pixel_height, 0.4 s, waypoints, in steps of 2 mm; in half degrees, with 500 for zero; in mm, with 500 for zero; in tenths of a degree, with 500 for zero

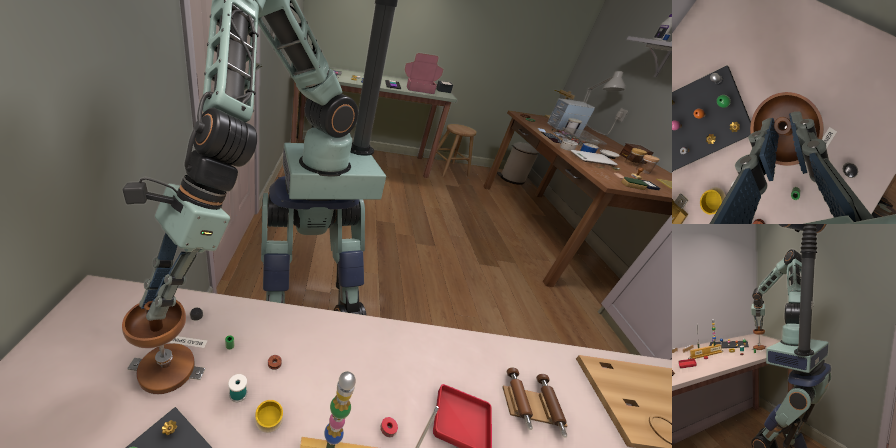R -231 434 380, -35 88 -33, -68 1 73, 18. Base. Camera 1389, 7 55 83, 99 -13 0

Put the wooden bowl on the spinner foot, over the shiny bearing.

R160322451500500501492 B500500500
